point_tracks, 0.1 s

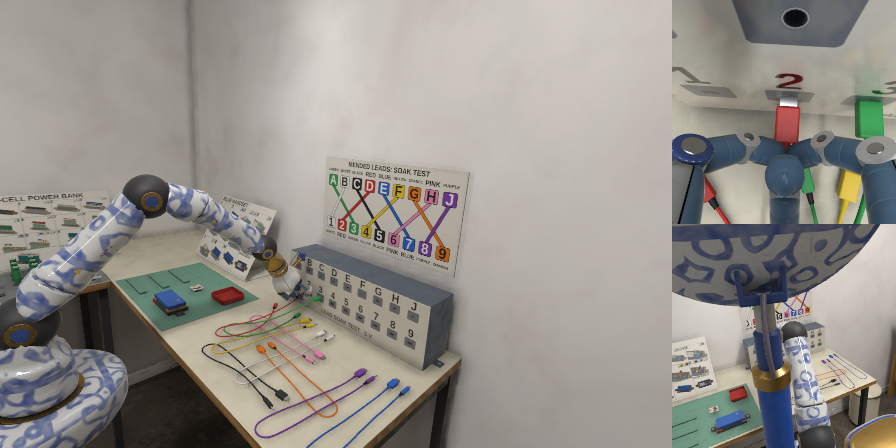R -119 243 1138, 33 70 63, 37 52 -77, 9, tips 0 -8 132, 6 7 131, 18 -10 95. Base. Camera 561, 6 -97 -24
0: (282.8, 275.4, 1.062)
1: (297.2, 294.8, 1.149)
2: (299.8, 301.0, 1.126)
3: (0.000, -0.008, 0.132)
4: (0.006, 0.007, 0.131)
5: (0.018, -0.010, 0.095)
base: (0.000, 0.000, 0.000)

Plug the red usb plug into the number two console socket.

0: (284.4, 273.6, 1.064)
1: (298.7, 293.6, 1.149)
2: (301.1, 298.9, 1.129)
3: (0.000, -0.006, 0.130)
4: (0.005, 0.003, 0.129)
